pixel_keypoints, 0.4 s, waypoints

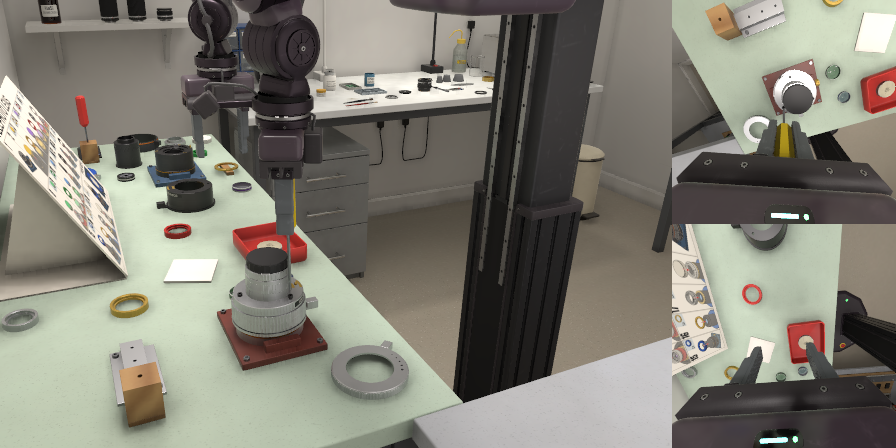R -194 -130 1013, -2 92 40, 92 -15 37, 62. L -62 -5 735, -1 91 40, -1 -40 91, 20. Base. Camera 471, 1 -92 -40

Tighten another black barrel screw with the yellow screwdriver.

R381278500 L448353496443493479456499514 B500500500
